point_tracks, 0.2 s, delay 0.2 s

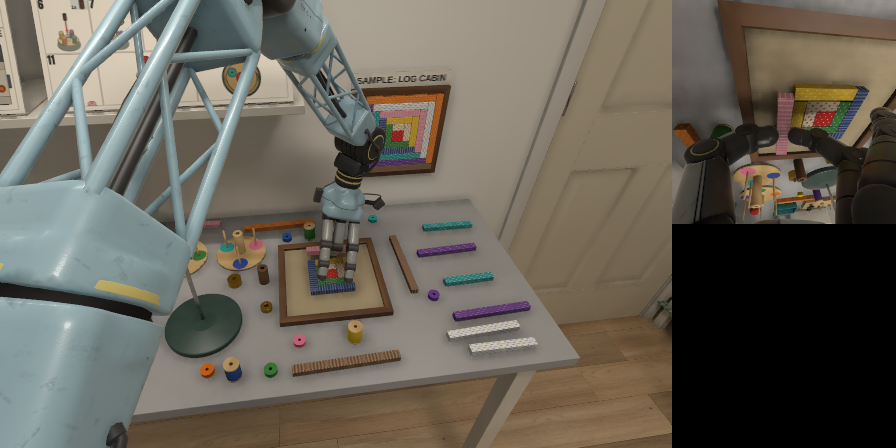R -20 58 939, -25 84 48, 16 52 -84, 10, tips 0 -19 158, 30 114 165, 0 15 160, -30 114 165. Camera 679, 1 -78 -63
0: (339.6, 204.1, 0.882)
1: (325.9, 243.3, 0.952)
2: (327.7, 250.4, 0.927)
3: (0.000, -0.019, 0.158)
4: (0.030, 0.114, 0.165)
5: (0.000, 0.015, 0.160)
6: (-0.030, 0.114, 0.165)

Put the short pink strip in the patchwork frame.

0: (338.6, 208.9, 0.886)
1: (326.3, 247.3, 0.958)
2: (327.7, 253.9, 0.936)
3: (0.000, -0.018, 0.157)
4: (0.030, 0.114, 0.166)
5: (0.000, 0.013, 0.159)
6: (-0.030, 0.114, 0.166)
